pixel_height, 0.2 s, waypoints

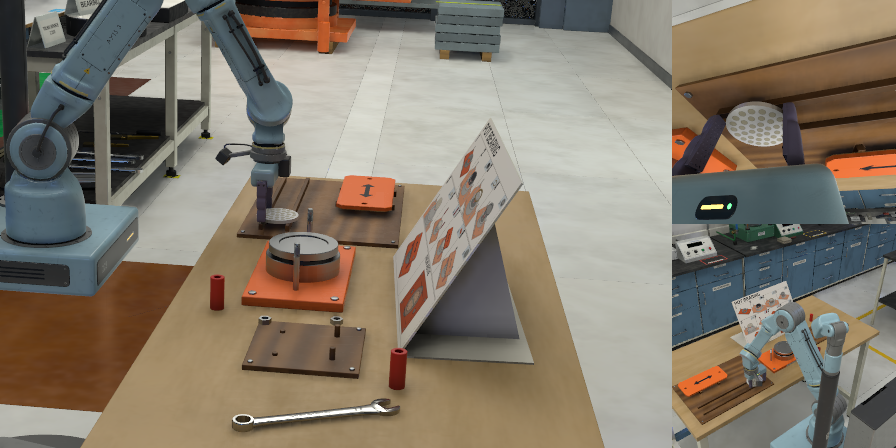R -106 613 2043, 1 100 0, 8 0 100, 72. Base. Camera 641, 1 30 95, 100 -4 0

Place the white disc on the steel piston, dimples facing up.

R266203028500500500493
